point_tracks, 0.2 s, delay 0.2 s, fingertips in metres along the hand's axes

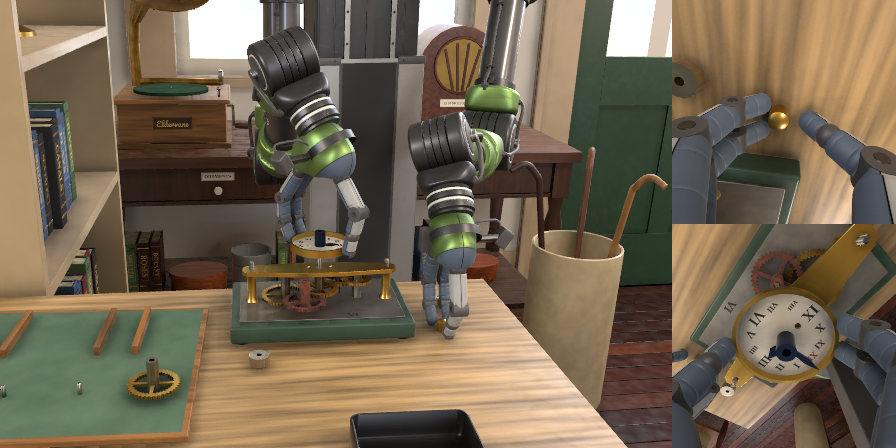R -19 17 949, -3 95 32, -78 -22 58, 76, tips 0 -46 145, 12 47 147, -12 47 147. L 145 129 952, -3 94 34, 17 34 -92, 22, tips 0 20 146, 12 -19 147, -12 -18 147. Base. Camera 441, 2 -95 -32
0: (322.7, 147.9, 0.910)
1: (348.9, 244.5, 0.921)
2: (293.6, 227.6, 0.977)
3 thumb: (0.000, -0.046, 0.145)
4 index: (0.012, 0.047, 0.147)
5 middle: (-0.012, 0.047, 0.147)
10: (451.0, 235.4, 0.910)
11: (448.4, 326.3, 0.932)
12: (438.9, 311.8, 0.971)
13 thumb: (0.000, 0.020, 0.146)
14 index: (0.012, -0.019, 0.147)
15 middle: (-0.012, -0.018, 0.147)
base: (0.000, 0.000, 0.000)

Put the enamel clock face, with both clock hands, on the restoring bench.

0: (322.4, 141.7, 0.908)
1: (344.2, 237.4, 0.923)
2: (297.3, 223.3, 0.971)
3 thumb: (0.000, -0.038, 0.145)
4 index: (0.012, 0.039, 0.147)
5 middle: (-0.012, 0.039, 0.146)
10: (450.9, 236.9, 0.911)
11: (448.2, 327.4, 0.934)
12: (438.7, 312.7, 0.973)
